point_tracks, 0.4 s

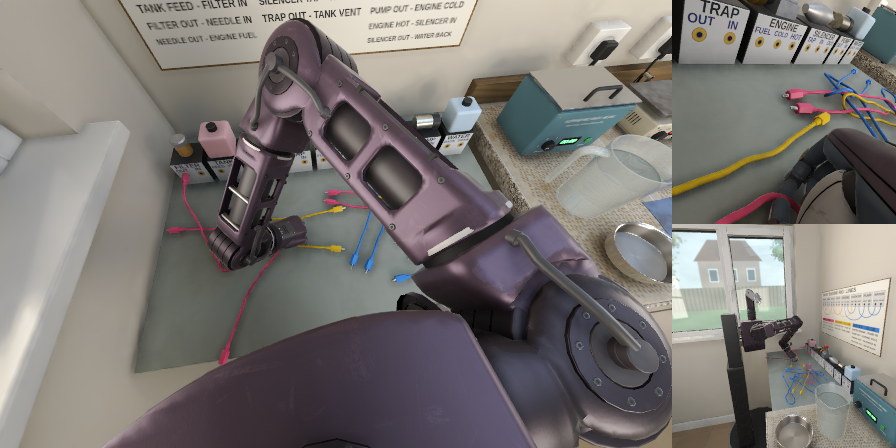R -110 25 584, -13 27 95, 84 -48 25, 0, tips 16 33 89, 16 45 90, 6 37 55, -8 33 50, -18 33 45. Base. Head -19 62. Camera 523, 0 -47 -88
0: (286.1, 218.7, 0.470)
1: (285.5, 235.3, 0.582)
2: (292.9, 231.2, 0.587)
3: (0.016, 0.033, 0.089)
4: (0.016, 0.045, 0.090)
5: (0.006, 0.037, 0.055)
6: (-0.008, 0.033, 0.050)
7: (-0.018, 0.033, 0.045)
base: (0.000, 0.000, 0.000)
head: (-0.339, 1.084)

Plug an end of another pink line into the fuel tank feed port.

0: (284.2, 214.6, 0.457)
1: (283.9, 232.4, 0.569)
2: (291.4, 228.3, 0.574)
3: (0.018, 0.052, 0.076)
4: (0.020, 0.026, 0.077)
5: (0.006, 0.038, 0.053)
6: (-0.008, 0.034, 0.048)
7: (-0.018, 0.035, 0.043)
head: (-0.337, 1.083)
